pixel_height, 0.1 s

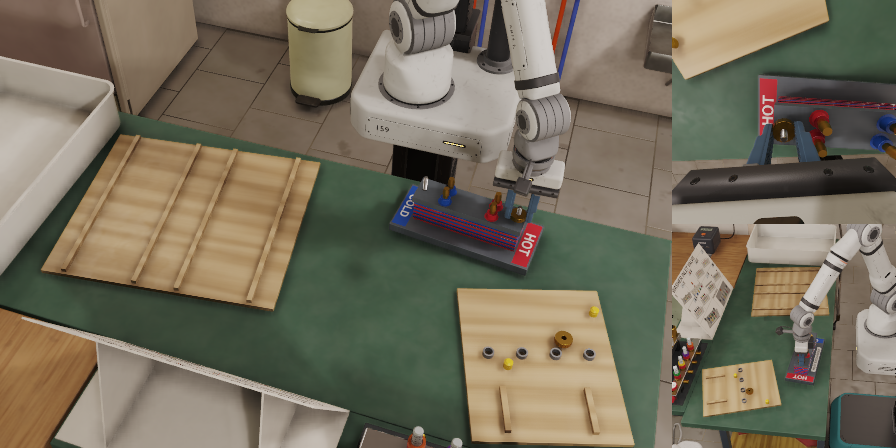R 329 1062 1007, -1 100 0, -96 -1 28, 26. Base. Camera 1156, 0 74 68, 100 0 0

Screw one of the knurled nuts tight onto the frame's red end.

R518212094500562499487 B500500500
